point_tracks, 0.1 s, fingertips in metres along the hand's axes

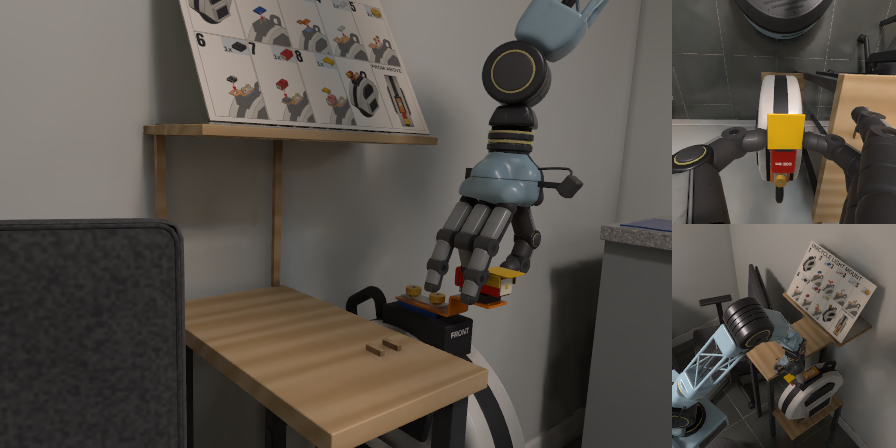R 225 76 728, -7 99 13, -79 2 -62, 39, tips 0 -31 157, 30 95 177, 0 31 160, -30 95 176. Base. Camera 1059, 3 -99 -15
0: (503.2, 192.0, 0.713)
1: (505.7, 274.8, 0.746)
2: (481.0, 278.3, 0.710)
3 thumb: (0.000, -0.031, 0.157)
4 index: (0.030, 0.095, 0.177)
5 middle: (0.000, 0.031, 0.160)
6 ring: (-0.030, 0.095, 0.176)
base: (0.000, 0.000, 0.000)

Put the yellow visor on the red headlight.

0: (503.4, 188.5, 0.712)
1: (507.3, 271.3, 0.748)
2: (479.8, 275.1, 0.707)
3 thumb: (0.000, -0.036, 0.157)
4 index: (0.030, 0.097, 0.176)
5 middle: (0.000, 0.035, 0.161)
6 ring: (-0.030, 0.097, 0.175)
